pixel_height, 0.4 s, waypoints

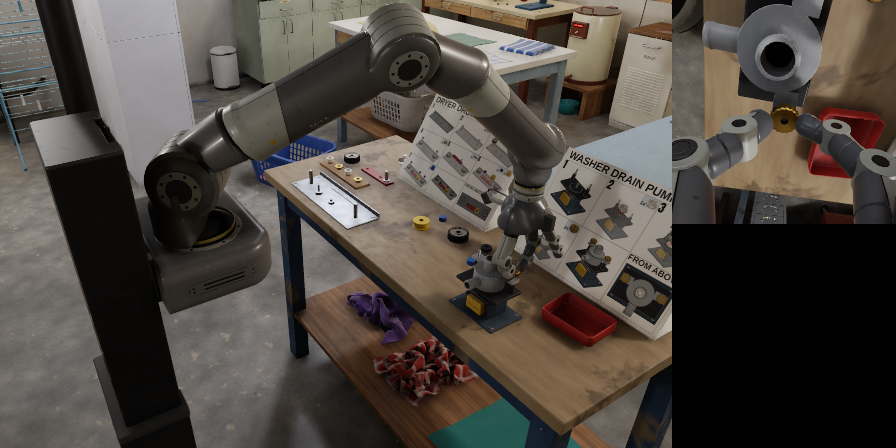R 368 719 1002, 0 100 0, 77 0 64, 18, tips 0 -22 175, 30 112 167, 0 20 177, -30 113 166. Base. Camera 866, -1 51 86, 100 2 0

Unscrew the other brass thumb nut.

R513266148500407500482t500518493i500495503m500474488r500493504 B500500500
